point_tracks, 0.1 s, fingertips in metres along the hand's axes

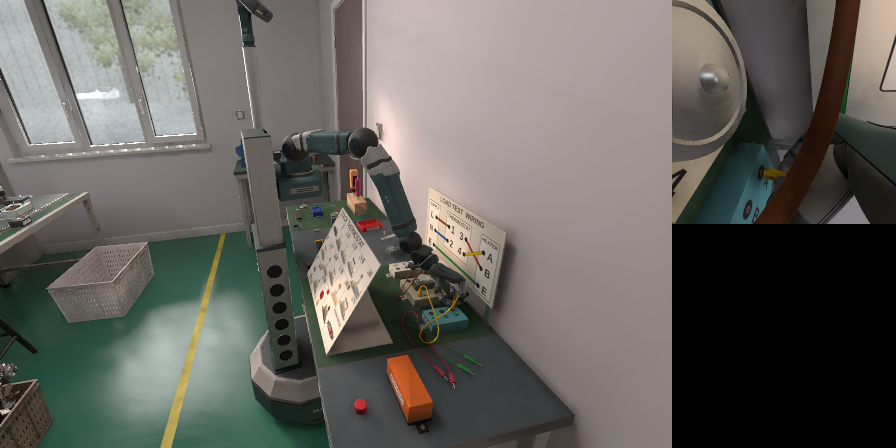R 364 252 975, 4 95 -32, 99 -7 -8, 1, tips 17 34 107, 19 54 109, 7 45 63. Base. Camera 1491, -4 -91 -40
0: (448.0, 266.6, 1.014)
1: (450.6, 305.6, 0.976)
2: (457.5, 305.3, 0.974)
3 thumb: (0.017, 0.034, 0.107)
4 index: (0.019, 0.054, 0.109)
5 middle: (0.007, 0.045, 0.063)
base: (0.000, 0.000, 0.000)

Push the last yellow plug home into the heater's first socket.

0: (448.0, 267.1, 1.014)
1: (450.7, 306.1, 0.977)
2: (457.4, 305.7, 0.975)
3 thumb: (0.018, 0.043, 0.102)
4 index: (0.021, 0.043, 0.101)
5 middle: (0.006, 0.045, 0.062)
